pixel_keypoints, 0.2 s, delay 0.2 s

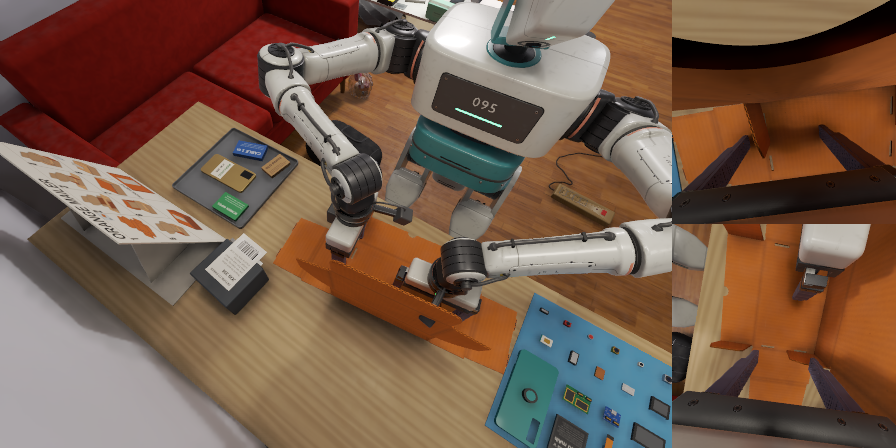R 28 61 702, -1 50 87, -43 78 -45, 92. L 196 181 720, 0 48 88, -90 -38 21, 126. Base. Camera 735, 0 -48 -88

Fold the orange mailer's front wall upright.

R517497522523507517504564526 L612603482574611478617640491 B500500500
